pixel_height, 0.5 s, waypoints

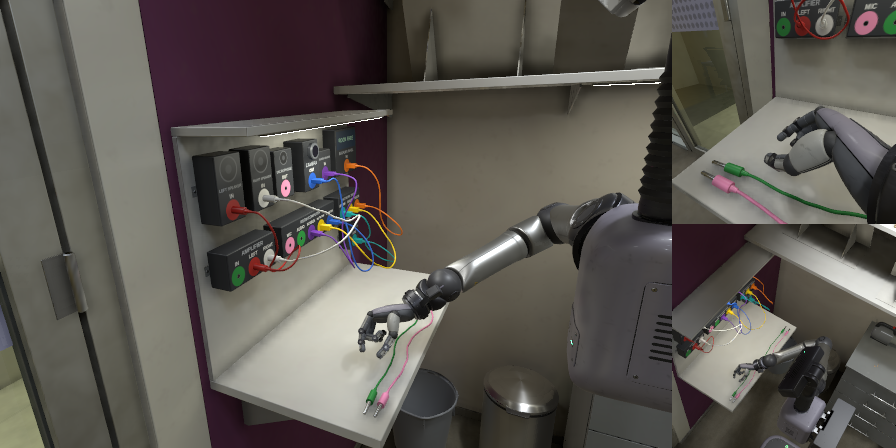R 53 473 685, -39 64 -66, -89 -10 44, 12, tips 12 22 105, 13 57 105, 5 36 62, -8 34 55. Base. Camera 534, -1 30 96, 100 4 0

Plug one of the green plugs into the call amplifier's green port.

R376364042494502490499t500500500i500501500m500500500r500500500 B500500500
